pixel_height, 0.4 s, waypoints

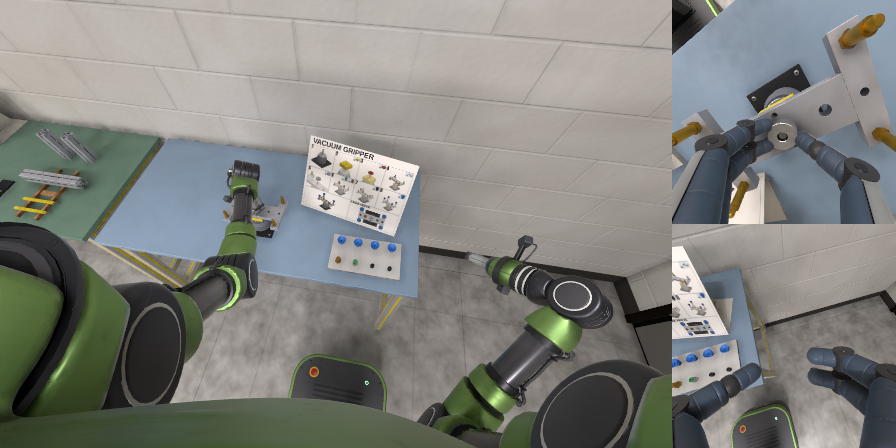R 396 637 275, 23 80 56, 93 -1 -37, 44, tips 0 -31 129, 12 30 131, -12 30 131. L -310 842 591, 5 100 -4, -69 6 72, 21, tips 0 20 143, 12 -20 147, -12 -17 146. Base. Camera 969, 0 85 52, 100 0 0

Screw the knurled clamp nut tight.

R491261331501499500499t500500500i500500500m500500500 L253206127500500500502t500502500i500498500m500498500 B500500500
